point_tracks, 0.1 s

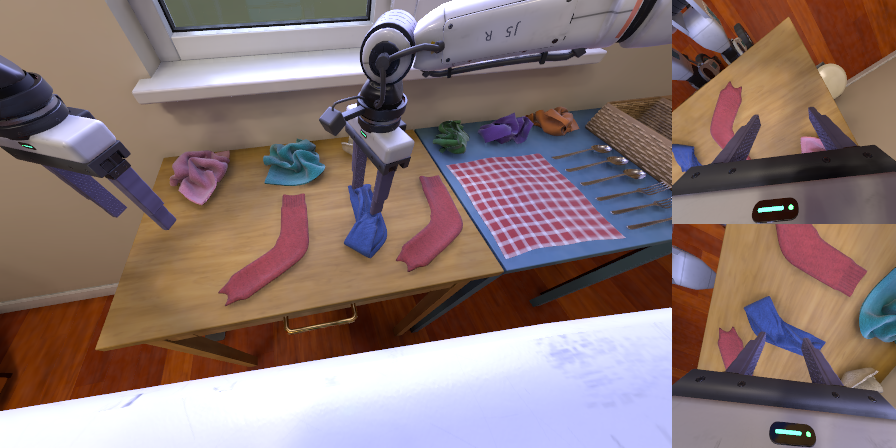R 65 -61 490, 0 57 82, -43 -74 52, 68. L -328 -17 389, 0 57 82, -97 -21 15, 90. Base. Head -8 55. Camera 1277, 0 -57 -82
0: (373.4, 145.9, 0.391)
1: (376.6, 208.7, 0.467)
2: (355.9, 180.5, 0.512)
10: (72.9, 154.6, 0.291)
11: (111.8, 206.3, 0.397)
12: (167.3, 219.9, 0.381)
base: (0.000, 0.000, 0.000)
head: (-0.139, 0.961)

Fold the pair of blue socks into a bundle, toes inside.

0: (373.4, 141.5, 0.397)
1: (379.9, 203.2, 0.475)
2: (352.9, 177.3, 0.517)
10: (73.1, 154.5, 0.291)
11: (111.9, 206.3, 0.397)
12: (167.4, 219.9, 0.381)
